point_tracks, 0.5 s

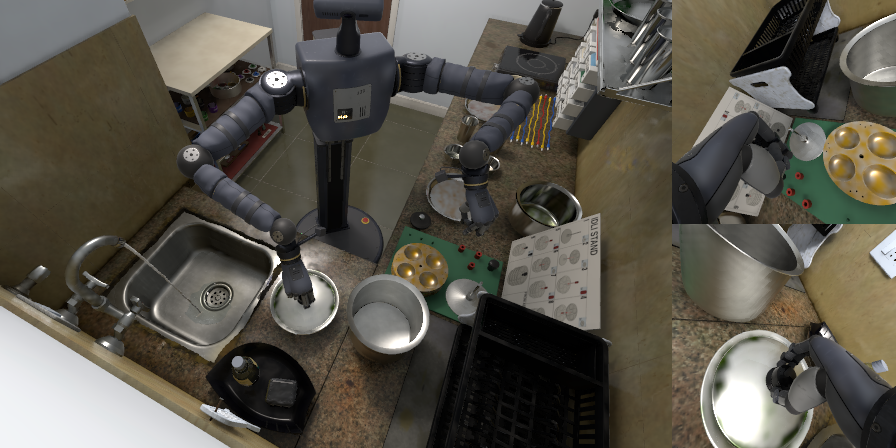R -95 210 1009, -3 60 80, 38 75 -54, 31, tips 15 27 124, 24 71 125, 6 74 125, -10 43 56, -22 42 51. L 374 20 959, -2 59 81, -34 -76 55, 0, tips 21 -44 80, 17 -47 124, 6 -44 75, -10 -40 66, -22 -39 60. Base. Camera 1028, 1 -59 -81
0: (301.5, 273.9, 0.912)
1: (300.7, 285.6, 1.022)
2: (306.3, 300.1, 0.995)
3: (0.015, 0.027, 0.124)
4: (0.024, 0.071, 0.125)
5: (0.006, 0.074, 0.125)
6: (-0.010, 0.043, 0.056)
7: (-0.022, 0.042, 0.051)
10: (481.0, 203.4, 0.862)
11: (463.6, 227.3, 0.964)
12: (467.5, 232.7, 0.953)
13: (0.021, -0.044, 0.080)
14: (0.017, -0.047, 0.124)
15: (0.006, -0.044, 0.075)
16: (-0.010, -0.040, 0.066)
17: (-0.022, -0.039, 0.060)
base: (0.000, 0.000, 0.000)

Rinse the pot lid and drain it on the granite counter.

0: (277.0, 242.2, 0.936)
1: (269.5, 262.9, 1.028)
2: (276.1, 271.4, 1.013)
3: (0.018, 0.053, 0.115)
4: (0.022, 0.056, 0.121)
5: (0.005, 0.063, 0.121)
7: (-0.021, 0.041, 0.051)
10: (480.6, 202.7, 0.862)
11: (463.3, 226.8, 0.964)
12: (467.2, 232.2, 0.953)
14: (0.017, -0.048, 0.125)
15: (0.006, -0.044, 0.074)
